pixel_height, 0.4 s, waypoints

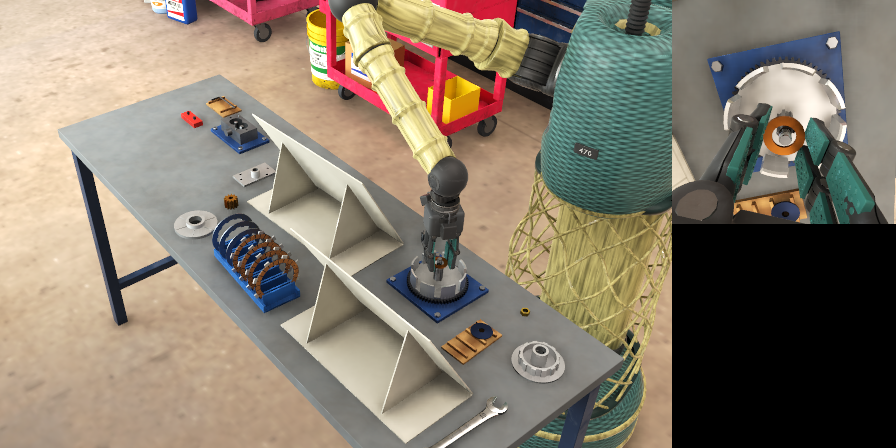R 236 1205 1402, 0 100 -1, 98 0 18, 36. Camera 1301, 0 62 79, 100 1 0

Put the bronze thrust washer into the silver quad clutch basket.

R439260087501499500496
